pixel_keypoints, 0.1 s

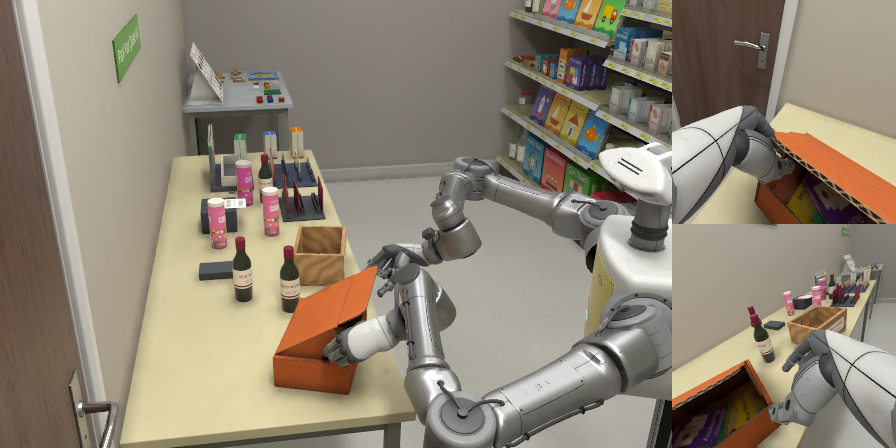R 88 141 1628, -65 76 -4, -49 -38 78, 34, tips 13 16 134, 16 86 136, 6 47 80, -11 43 71. L -7 258 1412, -52 41 75, 72 -25 64, 0, tips 17 -43 134, 17 -64 137, 7 -48 71, -11 -45 63. Base. Camera 907, -1 -91 -41

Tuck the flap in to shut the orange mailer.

R565504513544571510529557512t500500500i500500500m500500500r500500500 L528661501499683501492689501t502493498i501510497m500500500r500500500 B500500500
